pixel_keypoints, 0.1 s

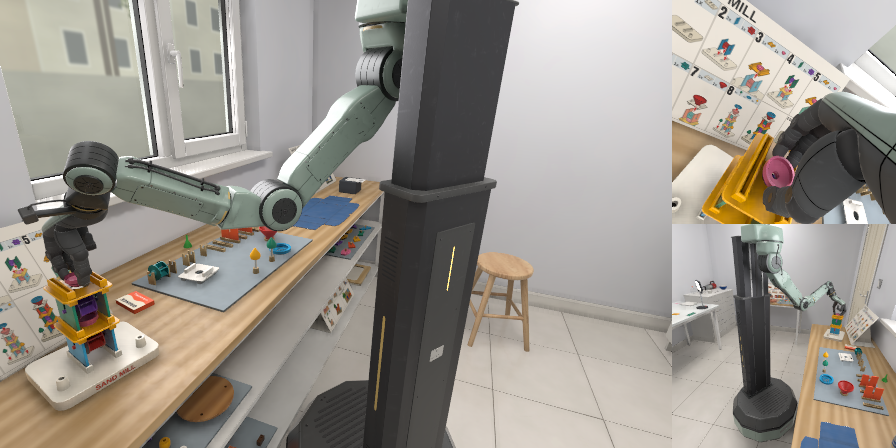R -523 100 730, -3 93 36, -83 -23 51, 34, tips 20 28 148, 31 81 150, 8 82 150, -13 50 70. Base. Camera 595, 4 -94 -35

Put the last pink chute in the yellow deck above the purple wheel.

R228495504246582509237574498t500506499i500497499m500497499r500500501 B500500500
